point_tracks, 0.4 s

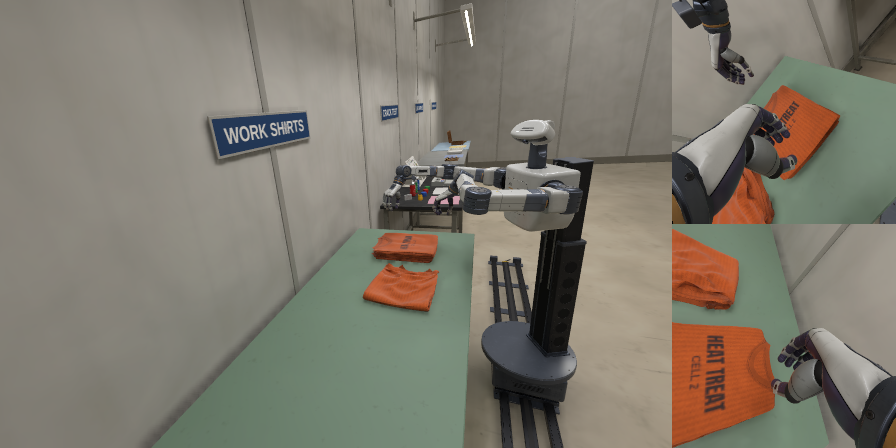R 339 -96 1798, 12 94 33, -84 27 -47, 28, tips 15 25 124, 21 68 125, 4 68 125, -13 69 122, -28 71 109. L 583 -62 1648, 11 94 33, 73 15 -67, 28, tips 15 -25 124, 21 -69 125, 4 -69 125, -13 -69 122, -28 -71 109. Base. Camera 795, -11 -94 -33
0: (391.5, 186.7, 1.758)
1: (395.7, 205.7, 1.809)
2: (389.5, 207.7, 1.786)
3: (0.015, 0.025, 0.124)
4: (0.021, 0.068, 0.125)
5: (0.004, 0.068, 0.125)
6: (-0.013, 0.069, 0.122)
7: (-0.028, 0.071, 0.109)
10: (443.3, 189.8, 1.609)
11: (447.5, 212.1, 1.632)
12: (438.8, 211.0, 1.664)
13: (0.015, -0.025, 0.124)
14: (0.021, -0.069, 0.125)
15: (0.004, -0.069, 0.125)
16: (-0.013, -0.069, 0.122)
17: (-0.028, -0.071, 0.109)
base: (0.000, 0.000, 0.000)

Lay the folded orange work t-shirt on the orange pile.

0: (391.6, 186.7, 1.758)
1: (395.8, 205.6, 1.809)
2: (389.5, 207.7, 1.786)
3: (0.015, 0.024, 0.124)
5: (0.004, 0.068, 0.126)
10: (443.3, 189.8, 1.608)
11: (447.6, 212.1, 1.631)
12: (438.8, 210.9, 1.664)
13: (0.015, -0.025, 0.125)
14: (0.021, -0.069, 0.126)
16: (-0.013, -0.068, 0.122)
base: (0.000, -0.001, 0.196)
